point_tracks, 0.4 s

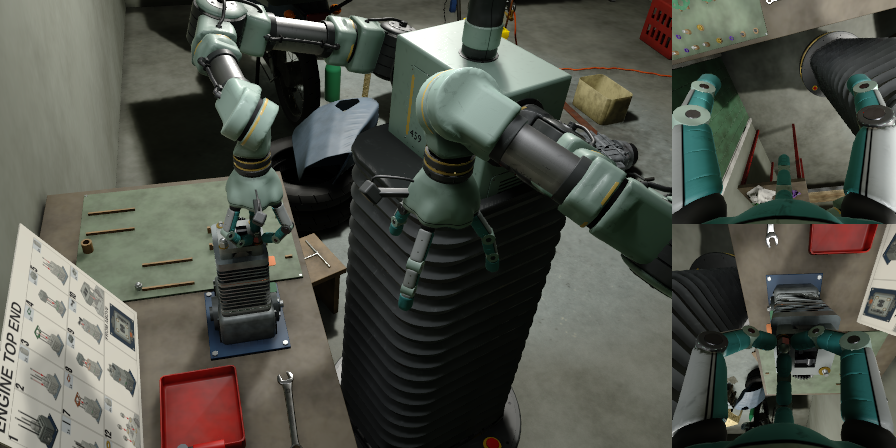R -137 25 1124, -3 77 63, -95 -23 23, 19, tips 0 -18 132, 15 8 132, -15 9 132. L 128 51 868, -3 77 64, -51 -56 65, 142, tips 0 82 147, 71 -41 147, -71 -41 147. Base. Camera 971, 3 -77 -63
0: (252.7, 181.4, 1.048)
1: (266.5, 240.3, 1.119)
2: (245.7, 235.0, 1.128)
3: (0.000, -0.018, 0.132)
4: (0.015, 0.008, 0.132)
5: (-0.015, 0.009, 0.132)
10: (442.8, 189.0, 0.792)
11: (395.9, 227.0, 0.921)
12: (469.6, 299.5, 0.815)
13: (0.000, 0.082, 0.147)
14: (0.071, -0.041, 0.147)
15: (-0.071, -0.041, 0.147)
base: (0.000, 0.000, 0.000)

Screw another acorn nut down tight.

0: (252.9, 183.6, 1.050)
1: (267.3, 237.7, 1.131)
2: (245.2, 241.3, 1.121)
4: (0.015, 0.009, 0.133)
5: (-0.016, 0.009, 0.132)
10: (442.6, 189.0, 0.792)
11: (395.7, 226.9, 0.921)
12: (469.4, 299.4, 0.815)
